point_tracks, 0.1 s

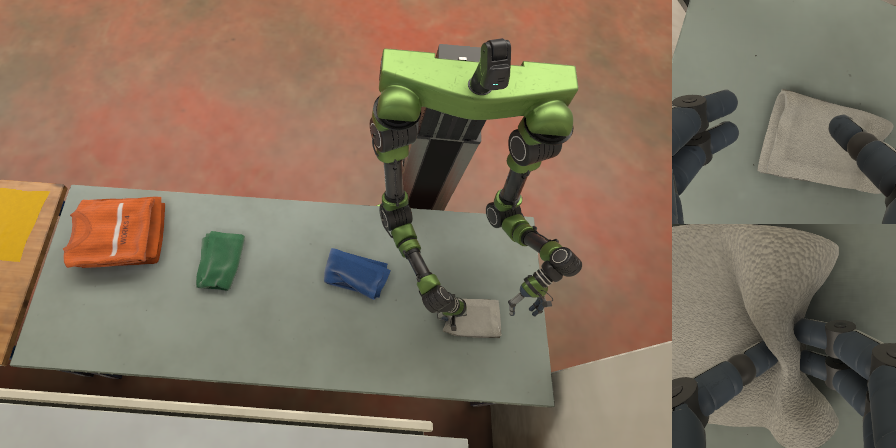R 438 352 1794, 11 43 89, -99 3 10, 9, tips 0 -11 141, 12 15 144, -12 15 144. L 644 300 1607, -7 79 61, -98 5 -17, 60, tips 0 39 146, 12 -38 146, -12 -38 146. Base. Camera 2599, 2 -40 -91
0: (452.9, 306.2, 1.687)
1: (453.0, 314.7, 1.793)
2: (445.4, 314.8, 1.796)
3: (0.000, -0.011, 0.141)
4: (0.012, 0.015, 0.144)
5: (-0.012, 0.015, 0.144)
10: (533.8, 285.5, 1.534)
11: (511.6, 311.1, 1.600)
12: (533.0, 309.2, 1.614)
13: (0.000, 0.039, 0.146)
14: (0.012, -0.038, 0.146)
15: (-0.012, -0.038, 0.146)
base: (0.000, 0.000, 0.000)

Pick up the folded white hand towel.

0: (453.2, 306.3, 1.690)
1: (452.2, 314.7, 1.796)
2: (446.8, 314.8, 1.798)
3: (0.000, 0.006, 0.133)
4: (0.012, -0.003, 0.138)
5: (-0.012, -0.003, 0.138)
10: (533.9, 285.7, 1.534)
11: (511.7, 311.2, 1.600)
12: (533.1, 309.2, 1.614)
13: (0.000, 0.039, 0.145)
15: (-0.012, -0.038, 0.147)
